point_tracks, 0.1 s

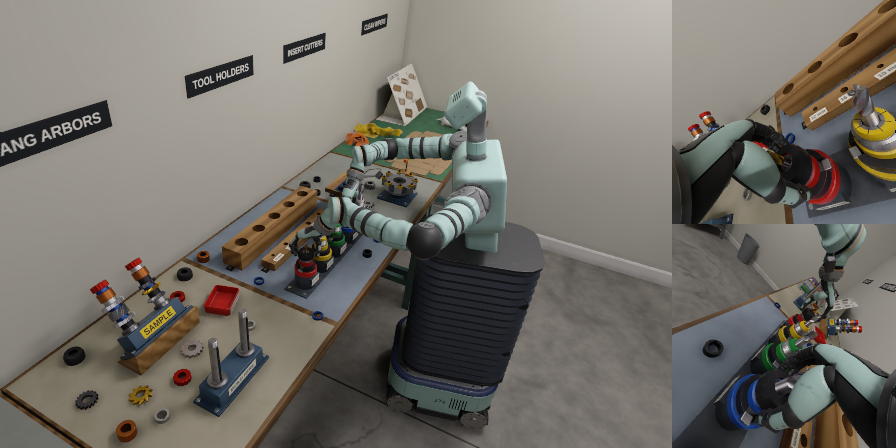R 46 -49 1682, -6 83 55, -51 45 -73, 53, tips 12 6 104, 20 72 105, 6 72 105. L -92 90 1455, -5 84 54, 99 12 -9, 54, tips 13 -6 105, 20 -72 105, 5 -73 106. Base. Camera 1002, 6 -84 -55
0: (350.0, 180.3, 1.615)
1: (352.4, 205.1, 1.709)
2: (342.5, 213.8, 1.655)
3: (0.012, 0.006, 0.104)
4: (0.020, 0.072, 0.105)
5: (0.006, 0.072, 0.105)
10: (306.1, 219.6, 1.389)
11: (317.2, 253.2, 1.451)
12: (294.2, 250.3, 1.458)
13: (0.013, -0.006, 0.105)
14: (0.020, -0.072, 0.105)
15: (0.005, -0.073, 0.106)
base: (0.000, 0.000, 0.000)

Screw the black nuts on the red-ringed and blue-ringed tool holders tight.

0: (349.8, 180.3, 1.616)
1: (348.0, 204.4, 1.712)
2: (346.7, 214.8, 1.651)
5: (0.006, 0.073, 0.105)
10: (305.8, 219.6, 1.389)
11: (316.3, 249.9, 1.465)
12: (293.8, 253.5, 1.444)
13: (0.014, -0.006, 0.105)
15: (0.006, -0.073, 0.106)
